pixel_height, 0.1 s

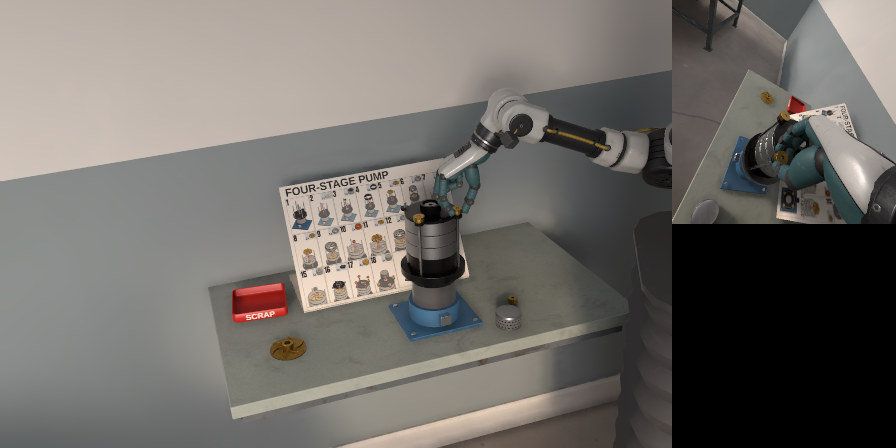R 198 601 1309, 1 100 1, -100 1 1, 11, tips 17 34 123, 24 61 124, 5 59 124, -10 40 59, -21 39 53. Base. Camera 880, -4 43 90, 100 9 0

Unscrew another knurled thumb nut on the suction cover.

R457206281499447501489t500523491i498490496m500490495r500501498l500501498 B500500500
